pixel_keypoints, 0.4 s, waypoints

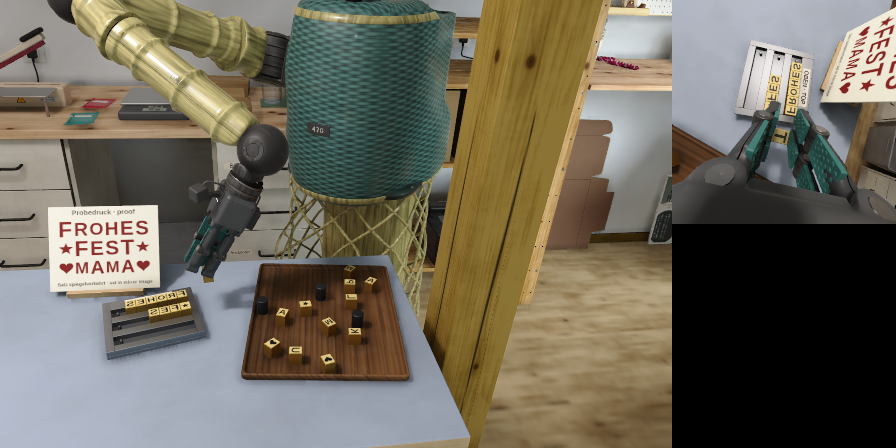R -239 65 950, -51 82 26, -30 -46 84, 21. Base. Camera 1460, 4 -88 -47

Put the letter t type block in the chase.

R337495452307589457306579439 B500500500
